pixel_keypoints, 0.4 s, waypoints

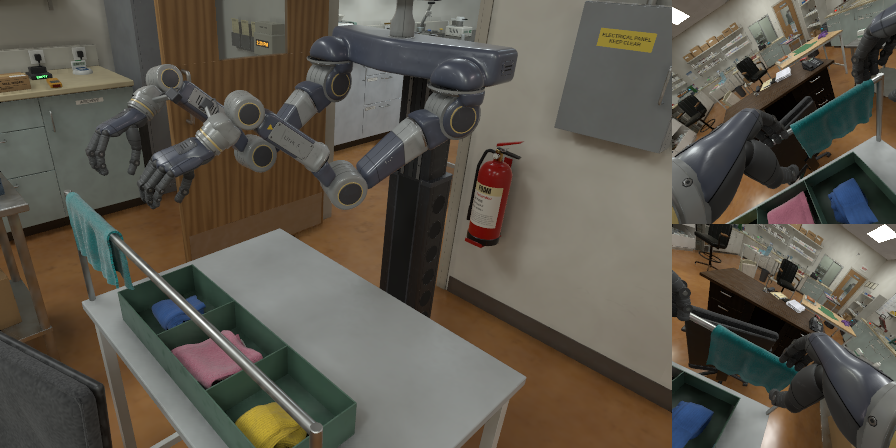R -485 -122 1105, -8 98 18, -70 7 -71, 45, tips 15 17 124, 21 77 125, 4 77 125, -13 77 121, -28 79 110. L -344 -55 997, -34 83 44, 76 -4 65, 44, tips 15 -17 124, 21 -77 125, 4 -77 125, -13 -77 122, -28 -79 109. Base. Camera 794, 4 -89 -46

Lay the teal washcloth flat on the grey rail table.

R246337482261422481227420475t500500500i500500500m500500500r500500500l500500500 L289376478291460474261459473t500499500i500500500r500500500l500500500 B500500500
